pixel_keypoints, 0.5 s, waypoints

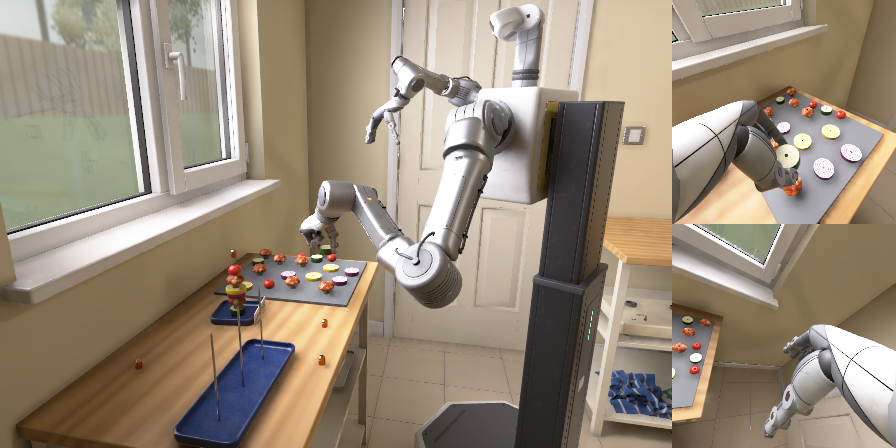R 165 -298 1540, 1 97 25, -73 -17 67, 104, tips 9 -10 133, 25 112 135, 7 113 135, -11 113 131. L -31 67 1251, 25 79 57, 82 14 -55, 23, tips 14 -22 134, 16 -72 135, 7 -48 68, -11 -47 60. Base. Camera 536, -1 -97 -26

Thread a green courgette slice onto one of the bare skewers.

R545323500 L462483386475538405466536393t500488498i501510498m500500500r500502500 B500500500
